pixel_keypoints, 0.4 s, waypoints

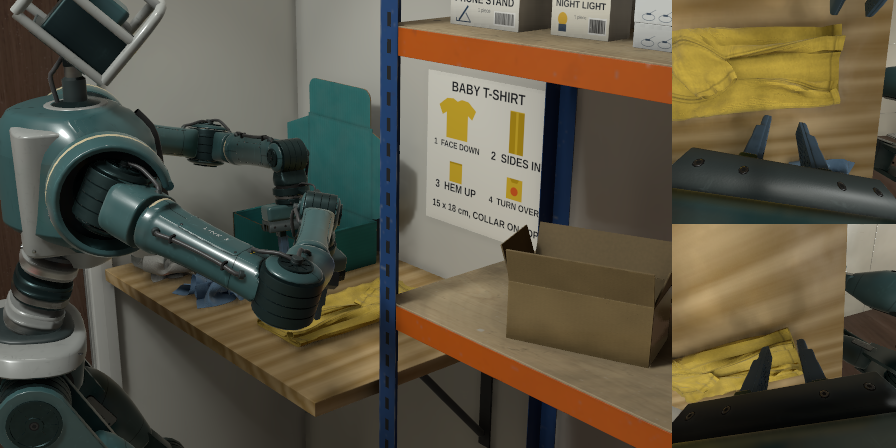R -54 155 1734, -14 84 52, -84 19 -51, 36. L -69 79 1896, 10 99 14, -93 14 -34, 36. Base. Camera 754, -1 -95 -31

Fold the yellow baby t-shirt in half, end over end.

R480556507481634507456648505 L433483487430583483456573489 B500500500
